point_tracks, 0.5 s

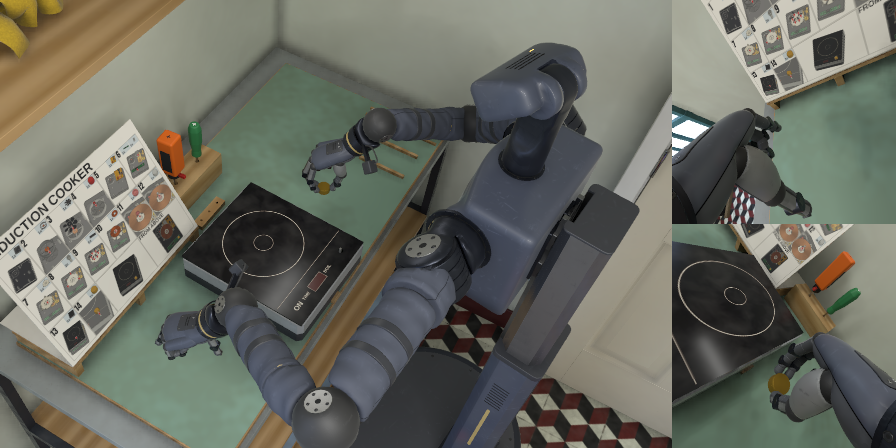R -28 -88 1712, -9 61 79, -100 -7 -6, 22, tips 14 27 124, 24 64 125, 6 65 125, -11 43 56, -22 42 50. L -287 236 1424, -8 61 79, 99 16 -2, 71, tips 15 12 123, 16 -104 124, 6 -44 74, -10 -40 66, -21 -39 59. Base. Camera 2253, 8 -61 -79
0: (327.1, 149.6, 1.617)
1: (332.1, 185.7, 1.713)
2: (314.1, 184.4, 1.711)
3: (0.014, 0.027, 0.124)
4: (0.024, 0.064, 0.125)
5: (0.006, 0.065, 0.125)
6: (-0.011, 0.043, 0.056)
7: (-0.022, 0.042, 0.050)
10: (181.5, 313.0, 1.330)
11: (209.8, 348.7, 1.423)
12: (163.6, 341.1, 1.425)
13: (0.015, 0.012, 0.123)
14: (0.016, -0.104, 0.124)
15: (0.006, -0.044, 0.074)
16: (-0.010, -0.040, 0.066)
17: (-0.021, -0.039, 0.059)
base: (0.000, 0.000, 0.000)

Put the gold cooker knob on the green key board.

0: (341.2, 187.0, 1.552)
1: (342.3, 221.0, 1.649)
2: (330.4, 222.2, 1.644)
3: (0.016, 0.042, 0.120)
4: (0.023, 0.058, 0.123)
5: (0.006, 0.057, 0.122)
6: (-0.011, 0.043, 0.055)
7: (-0.021, 0.042, 0.050)
10: (181.5, 312.9, 1.330)
11: (209.8, 348.6, 1.424)
12: (163.5, 341.0, 1.426)
14: (0.016, -0.105, 0.124)
16: (-0.010, -0.040, 0.065)
